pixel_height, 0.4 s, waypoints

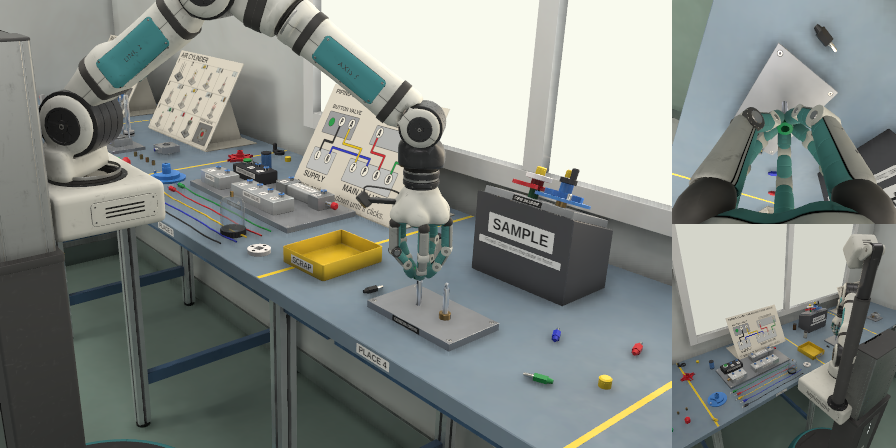R 149 506 1180, 2 100 0, 94 -2 34, 15, tips 0 -13 147, 14 -4 146, 9 14 147, -9 14 148, -14 -4 147. Base. Camera 590, 0 34 94, 100 -1 0

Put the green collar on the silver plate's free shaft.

R419269080500500500486t500511494i488505493m491487492r509485491l513505492 B500500500
